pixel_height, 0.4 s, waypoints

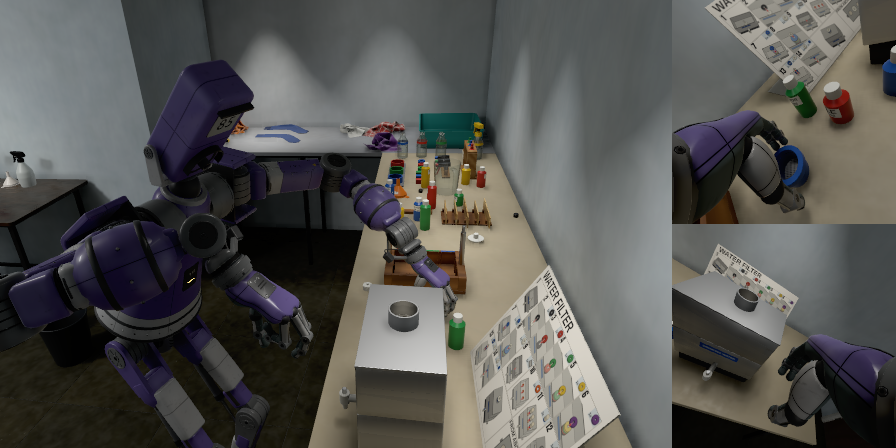R -114 509 617, 0 100 0, 94 0 -34, 45, tips 15 17 124, 24 77 125, 7 77 125, -10 40 66. L 232 778 1083, 0 100 1, -83 0 56, 72, tips 15 -3 125, 24 -90 125, 6 -90 126, -10 -41 66. Base. Camera 818, -2 43 90, 100 4 0

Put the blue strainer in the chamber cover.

R280343309500500500499t500500500i500500500m500500500r500500499 L431305040500500500475t500487500i499513500m500514500r500500500 B500500500
